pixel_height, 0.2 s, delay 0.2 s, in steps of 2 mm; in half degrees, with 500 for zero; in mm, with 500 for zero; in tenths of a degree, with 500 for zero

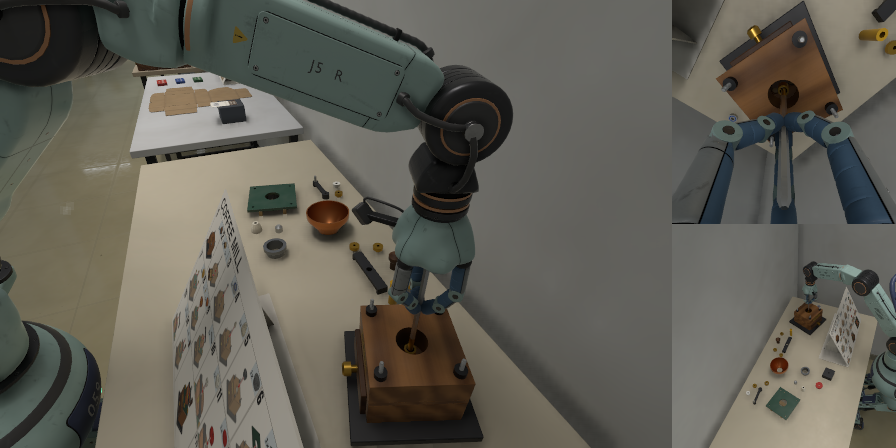R 110 350 316, 0 100 1, 85 0 52, 1, tips 0 -9 146, 7 4 146, -8 4 146. Base. Camera 1303, 0 57 82, 100 1 0

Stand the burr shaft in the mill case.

R418306471500500500505t500515491i481489486m519489486 B500500500
